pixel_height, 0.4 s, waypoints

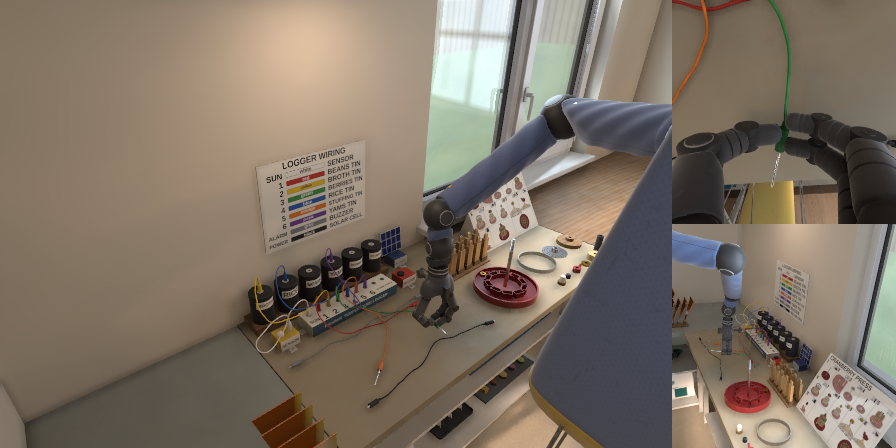R 280 882 1019, 1 100 -6, 89 2 45, 2, tips 0 -14 159, 15 11 160, -15 11 160. Base. Camera 937, -1 46 89, 100 3 0

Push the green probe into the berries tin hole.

R432304116507565516498t500511493i500491495m500491495
